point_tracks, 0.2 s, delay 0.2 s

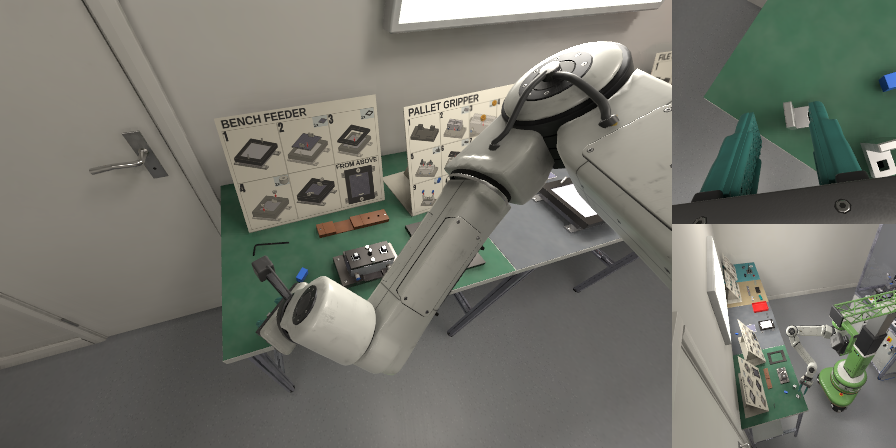R -116 170 469, -49 28 82, 53 -65 54, 40. Base. Head -22 50. Camera 569, 0 -64 -77
0: (296.0, 315.4, 0.370)
1: (261.7, 328.3, 0.453)
2: (283.1, 301.1, 0.485)
base: (0.000, 0.000, 0.000)
head: (-0.377, 0.881)

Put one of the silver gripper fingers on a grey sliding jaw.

0: (289.8, 314.0, 0.397)
1: (258.5, 326.1, 0.480)
2: (279.2, 300.6, 0.512)
head: (-0.379, 0.879)
